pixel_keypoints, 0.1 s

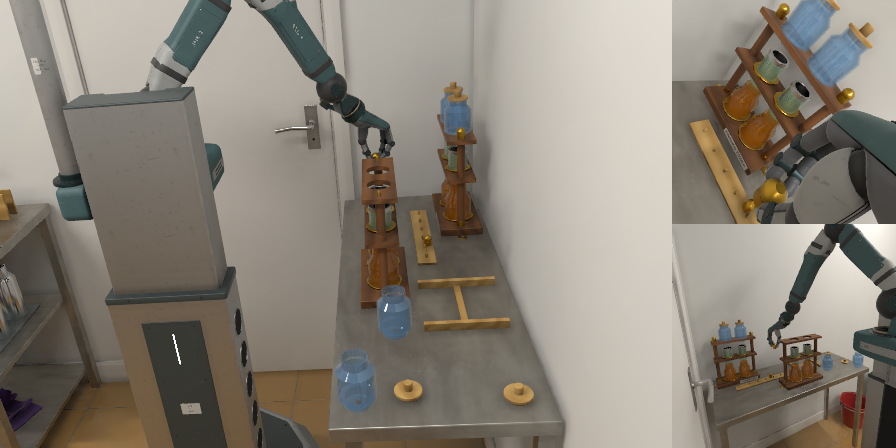R 106 -182 1672, 9 89 44, 92 -24 31, 16, tips 15 31 124, 24 63 125, 6 60 124. Base. Camera 847, -9 -90 -43

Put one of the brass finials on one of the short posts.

R537313467535382470542380467t501511497i499493498m500496499 B500500500
